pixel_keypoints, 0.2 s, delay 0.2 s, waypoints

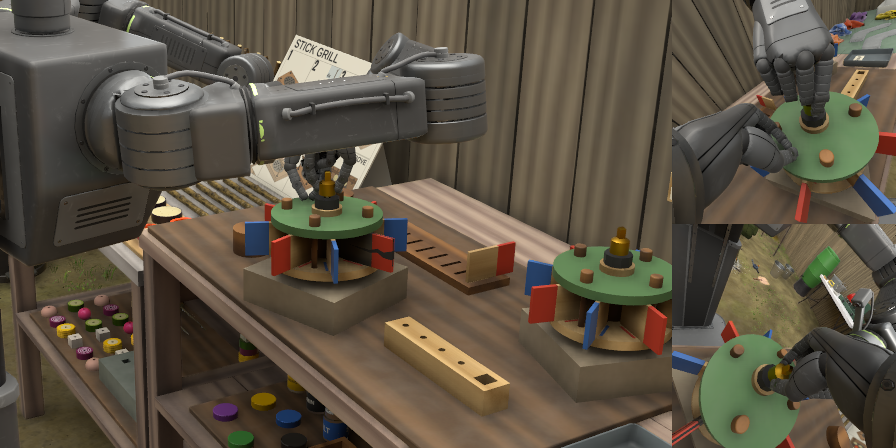R -12 -56 1585, -4 93 36, -98 -10 16, 8, tips 12 25 104, 13 54 105, 6 38 53, -8 35 48, -18 34 44. L -40 -44 1647, -1 100 -7, -100 -1 -2, 0, tips 17 -32 103, 14 -45 103, 6 -37 60, -8 -34 54, -18 -33 48. Base. Camera 705, 3 -93 -36

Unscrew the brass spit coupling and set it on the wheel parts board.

R492316500501440498480436501t500498500i501502500m500500500r500500501l500500500 L472344502462464502480465502t496506502i498492503r500500500l500500500 B500500500
